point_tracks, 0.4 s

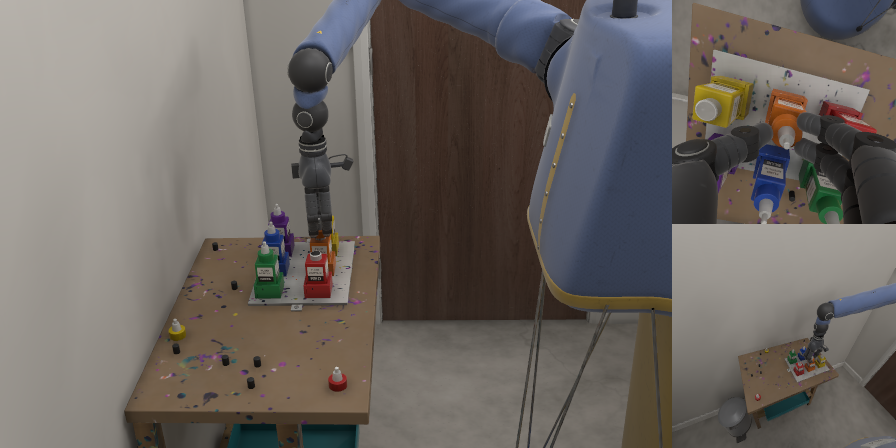R -38 1 1780, 6 89 46, 10 45 -89, 23, tips 0 -23 175, 15 23 177, -15 22 177. Base. Camera 946, -6 -89 -46
0: (314.2, 175.2, 1.724)
1: (317.2, 219.4, 1.799)
2: (318.7, 228.0, 1.760)
3: (0.000, -0.023, 0.175)
4: (0.015, 0.023, 0.177)
5: (-0.015, 0.022, 0.177)
base: (0.000, 0.000, 0.000)

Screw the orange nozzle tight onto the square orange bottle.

0: (315.0, 177.4, 1.726)
1: (322.9, 223.3, 1.791)
2: (314.8, 228.3, 1.772)
3: (0.000, -0.009, 0.170)
4: (0.015, 0.011, 0.174)
5: (-0.015, 0.010, 0.173)
